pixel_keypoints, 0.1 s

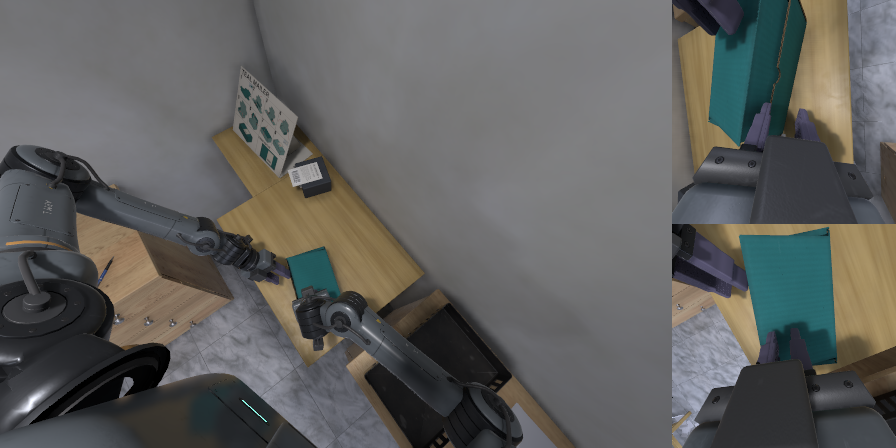R -72 213 790, -12 4 99, 94 -32 13, 20. L -175 168 861, 54 49 68, -83 46 32, 37. Base. Head 35 68. Camera 942, 0 -38 -93

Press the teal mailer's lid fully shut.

R476624511468611509481604509 L412556499 B500500500 E499500
